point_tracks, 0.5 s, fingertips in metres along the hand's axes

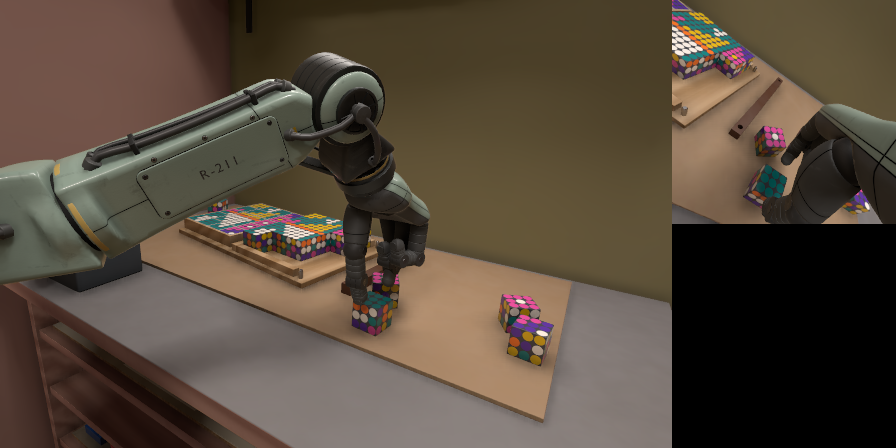R 53 78 538, -4 96 28, 63 -19 75, 30, tips 19 22 149, 19 90 150, 8 52 89, -13 48 79. Base. Camera 296, 4 -96 -28
0: (381.3, 193.1, 0.504)
1: (363.7, 286.9, 0.519)
2: (384.4, 275.6, 0.556)
3 thumb: (0.019, 0.022, 0.149)
4 index: (0.019, 0.090, 0.150)
5 middle: (0.008, 0.052, 0.089)
6 ring: (-0.013, 0.048, 0.079)
base: (0.000, 0.000, 0.000)

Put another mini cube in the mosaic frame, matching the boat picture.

0: (380.3, 201.0, 0.507)
1: (363.2, 293.9, 0.522)
2: (383.9, 282.3, 0.560)
3 thumb: (0.020, 0.022, 0.149)
4 index: (0.019, 0.089, 0.150)
5 middle: (0.008, 0.053, 0.090)
